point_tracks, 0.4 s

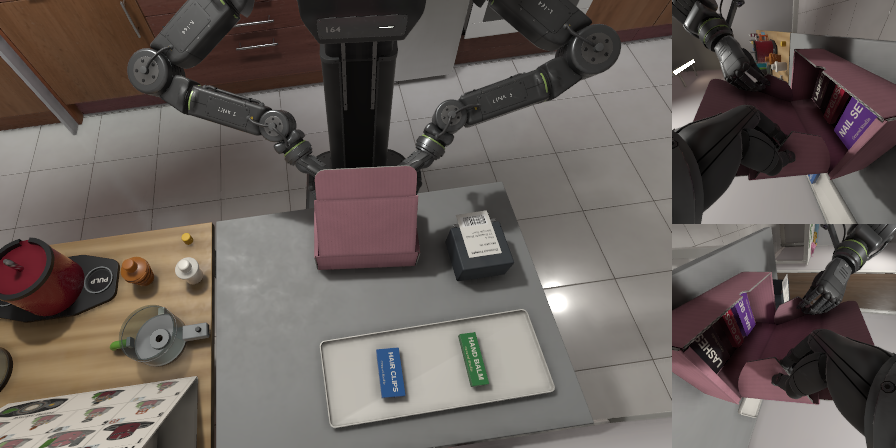R -26 -41 954, 0 97 24, 99 3 -14, 0, tips 14 33 103, 17 42 105, 2 40 103, -10 38 102, -23 40 92. L 159 -48 947, 9 97 22, 99 -10 6, 0, tips 12 -32 103, 17 -43 105, 2 -40 103, -10 -39 102, -22 -41 92. Base. Camera 982, -5 -47 -88
0: (322.8, 151.0, 0.925)
1: (319.0, 204.8, 0.955)
2: (327.7, 205.0, 0.952)
3: (0.014, 0.033, 0.103)
4: (0.017, 0.042, 0.105)
5: (0.002, 0.040, 0.103)
6: (-0.010, 0.038, 0.102)
7: (-0.023, 0.040, 0.092)
10: (403.2, 147.5, 0.921)
11: (410.4, 201.3, 0.948)
12: (401.6, 202.2, 0.947)
13: (0.012, -0.032, 0.103)
14: (0.017, -0.043, 0.105)
15: (0.002, -0.040, 0.103)
16: (-0.010, -0.039, 0.102)
17: (-0.022, -0.041, 0.092)
base: (0.000, 0.000, 0.000)

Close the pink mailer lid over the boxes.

0: (325.3, 155.0, 1.003)
1: (320.2, 205.3, 0.995)
2: (328.6, 205.2, 0.991)
3: (0.018, 0.066, 0.082)
4: (0.015, 0.018, 0.091)
5: (0.004, 0.035, 0.099)
6: (-0.009, 0.033, 0.100)
10: (398.4, 151.5, 0.997)
11: (407.7, 201.5, 0.987)
12: (399.2, 202.1, 0.985)
13: (0.017, -0.066, 0.083)
14: (0.015, -0.020, 0.091)
15: (0.004, -0.034, 0.099)
17: (-0.026, -0.042, 0.092)
